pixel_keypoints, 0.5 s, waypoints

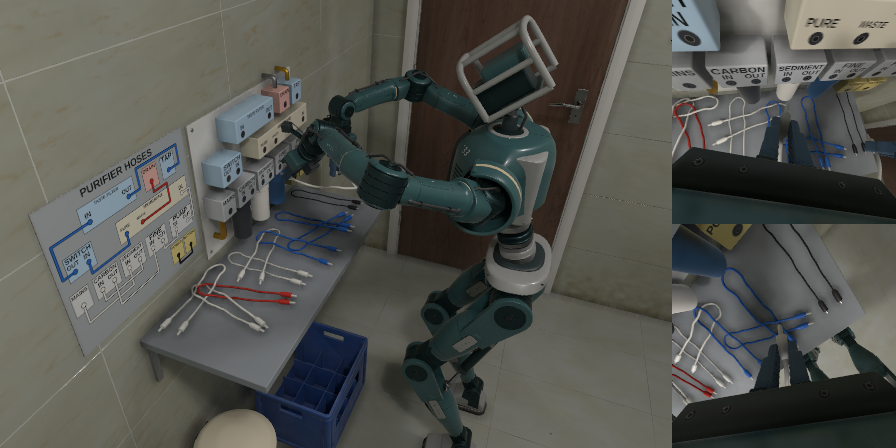R -1 -164 1569, -8 83 55, 75 -31 58, 13. L -130 -137 1396, -47 41 78, 67 -41 62, 13. Base. Camera 1763, 1 -83 -56

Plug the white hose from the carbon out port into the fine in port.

R513364489500412499504409496 L455415519437448508434452512 B500500500
